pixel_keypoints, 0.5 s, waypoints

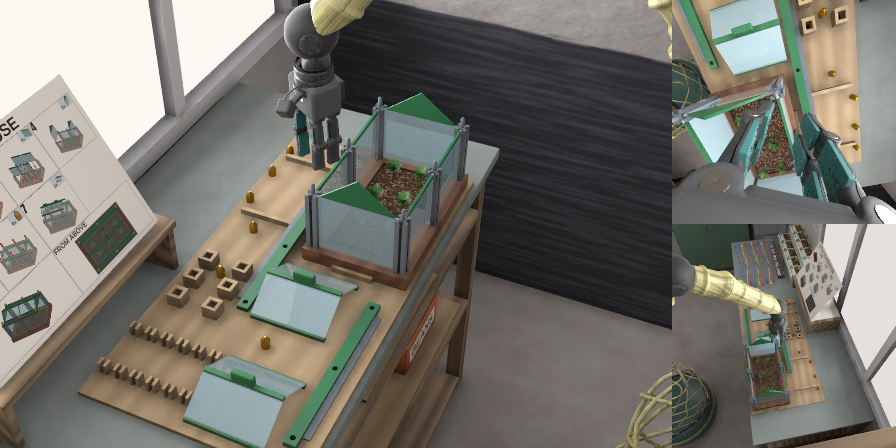R -31 -128 1628, 3 75 66, -55 -54 64, 36. Camera 1188, -1 -76 -65

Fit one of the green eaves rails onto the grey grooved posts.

R462318529479408533453394525
